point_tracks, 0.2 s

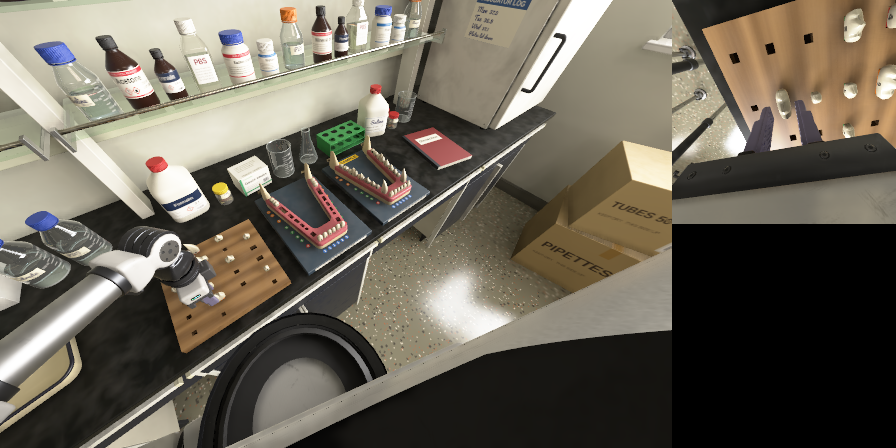R -314 176 558, 0 61 79, -61 -63 48, 30. Base. Camera 612, 0 -61 -79
0: (183.4, 272.7, 0.463)
1: (212.5, 301.5, 0.546)
2: (205.8, 285.9, 0.570)
base: (0.000, 0.000, 0.000)

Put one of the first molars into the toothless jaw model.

0: (187.9, 275.6, 0.476)
1: (215.7, 303.3, 0.559)
2: (209.0, 287.9, 0.583)
